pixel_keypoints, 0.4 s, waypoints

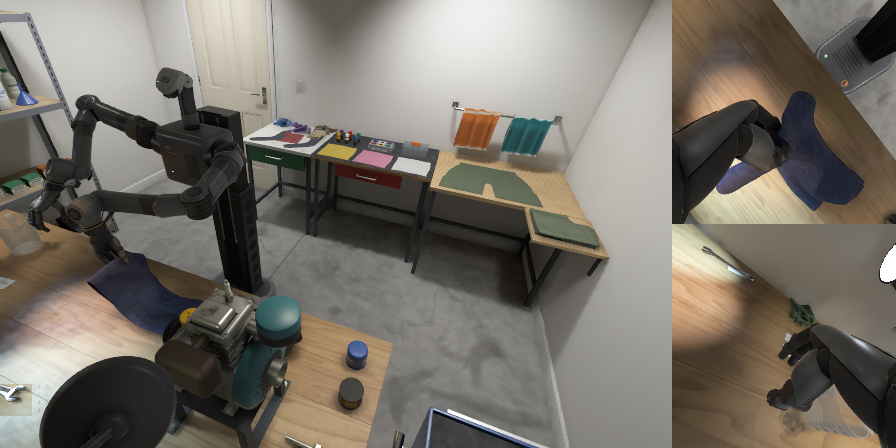R -1098 -1 1242, -6 81 58, -48 49 -73, 51, tips 17 13 123, 27 80 125, 6 80 124, -16 80 121. L -737 131 1122, 67 72 18, 66 -45 -60, 0, tips 13 -46 120, 24 -58 125, 6 -61 126, -13 -53 121. Base. Camera 956, 6 -82 -57

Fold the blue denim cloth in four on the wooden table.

R205459500230492500210505500 L263528528290560525289564525t508473485i498521491m500515493r500501500 B500500500
